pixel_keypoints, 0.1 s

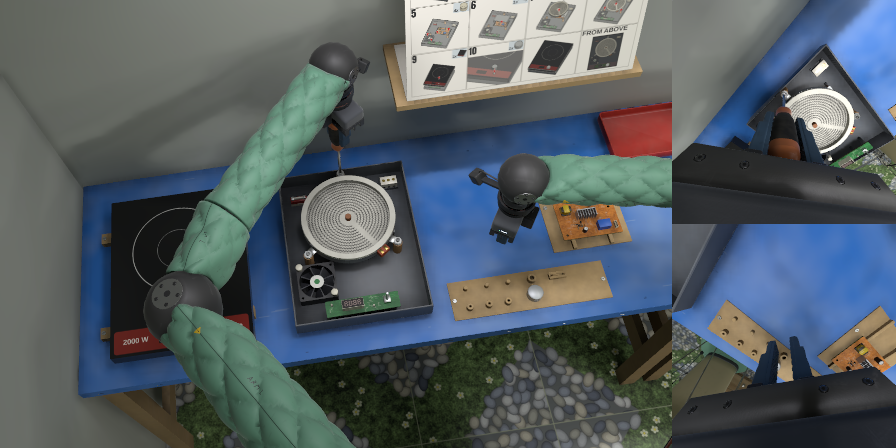R 336 18 1437, 5 46 89, 44 -81 39, 17. L 4 -182 1462, 4 46 89, 64 67 -38, 29. Base. Camera 1415, -5 -46 -89

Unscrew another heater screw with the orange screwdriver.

R676468500 L498313502505369507496364497 B500500500
